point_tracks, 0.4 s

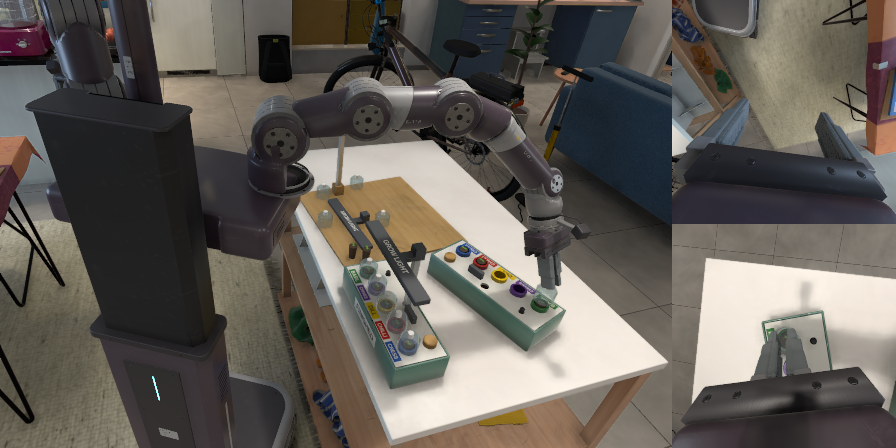R 474 126 1004, 20 95 24, -81 30 -50, 12. L -686 -322 1244, -6 81 58, -97 -18 14, 94. Base. Camera 803, 6 -81 -58
0: (545.2, 228.7, 0.975)
1: (554.1, 277.6, 1.012)
2: (545.7, 282.9, 0.996)
10: (71.7, 60.3, 1.174)
11: (65.0, 102.2, 1.252)
12: (102.5, 108.1, 1.236)
base: (0.000, 0.000, 0.000)

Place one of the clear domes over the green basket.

0: (541.8, 236.8, 0.988)
1: (550.5, 284.9, 1.025)
2: (542.6, 290.0, 1.009)
10: (71.7, 60.3, 1.174)
11: (65.1, 102.2, 1.252)
12: (102.6, 108.0, 1.236)
